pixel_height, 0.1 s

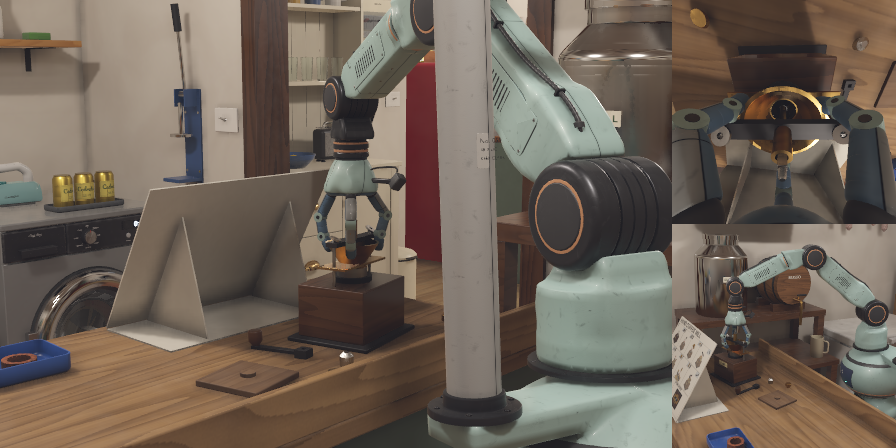R 25 299 1552, 1 100 -1, -88 0 -47, 76, tips 0 -51 146, 37 22 146, -39 22 146. Base. Camera 457, 0 17 99, 100 1 0

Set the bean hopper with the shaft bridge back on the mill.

R351246155500500500485t500506500i488494498m512495498 B500500500
